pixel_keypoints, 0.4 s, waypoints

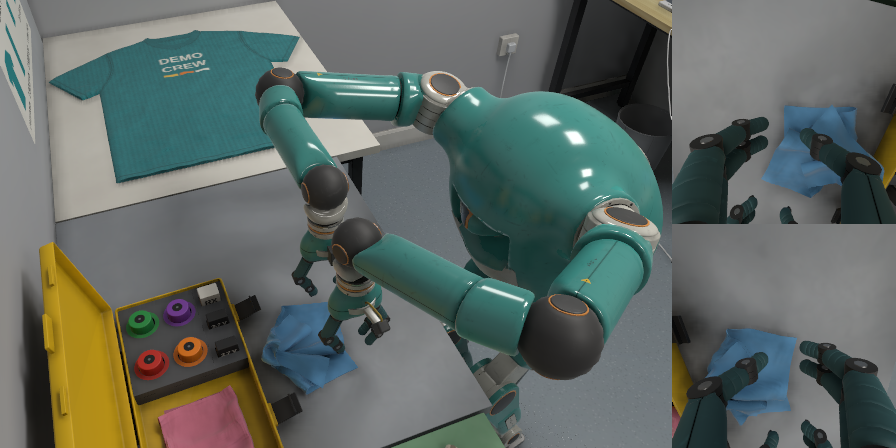R -18 112 1096, 0 72 69, 94 -24 25, 34, tips 0 -26 145, 12 25 147, -12 25 147. L 29 195 1011, 0 72 70, -87 34 -35, 34, tips 0 26 145, 12 -25 146, -12 -25 146. Base. Camera 1689, 0 -72 -70

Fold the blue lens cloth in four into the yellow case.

R490523499475598498505586499t500500500i500500500m500500500 L519604501501681500532660501t500500500i500500500m500500500 B500500500
